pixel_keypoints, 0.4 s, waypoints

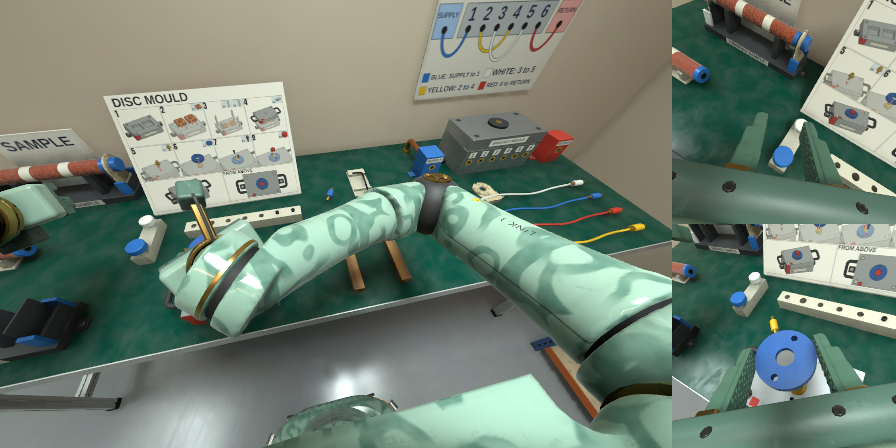R -213 36 367, -60 -8 80, 69 -56 46, 59. L -472 -24 368, -48 -16 87, 82 -45 37, 34. Base. Head -12 51. Camera 487, 0 -63 -78

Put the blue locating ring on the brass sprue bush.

R400589656367579629402542607 L151492498
